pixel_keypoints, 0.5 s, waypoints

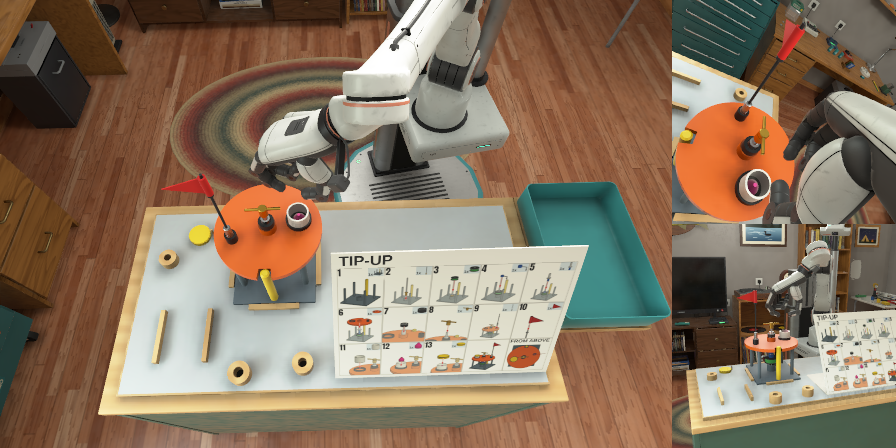R -77 -59 782, 1 50 87, -95 -27 17, 16, tips 24 41 155, 24 93 157, 9 62 105, -14 57 94, -31 56 84. Camera 892, -1 -49 -87

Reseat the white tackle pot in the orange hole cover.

R451390500488465491429440509t497443520i498556519m500500500r500500500l500500500
